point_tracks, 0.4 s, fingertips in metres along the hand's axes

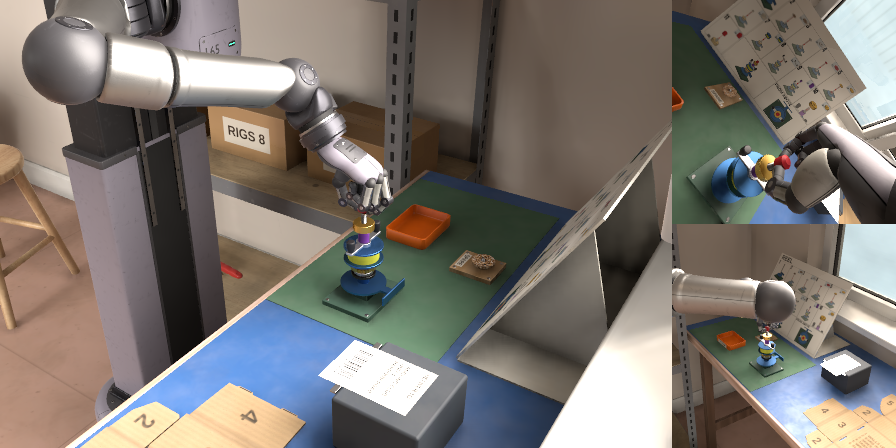R 38 -14 1026, 2 86 51, 87 23 -43, 2, tips 15 28 90, 16 48 92, 5 38 53, -8 36 47. Base. Camera 652, -1 -86 -51
0: (362.3, 133.5, 0.966)
1: (354.9, 211.3, 1.031)
2: (369.2, 215.0, 1.022)
3 thumb: (0.015, 0.028, 0.090)
4 index: (0.016, 0.048, 0.092)
5 middle: (0.005, 0.038, 0.053)
6 ring: (-0.008, 0.036, 0.047)
base: (0.000, 0.000, 0.000)

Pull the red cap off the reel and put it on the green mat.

0: (371.7, 116.7, 0.987)
1: (365.4, 194.7, 1.051)
2: (378.1, 197.6, 1.043)
3 thumb: (0.015, 0.037, 0.086)
4 index: (0.017, 0.038, 0.086)
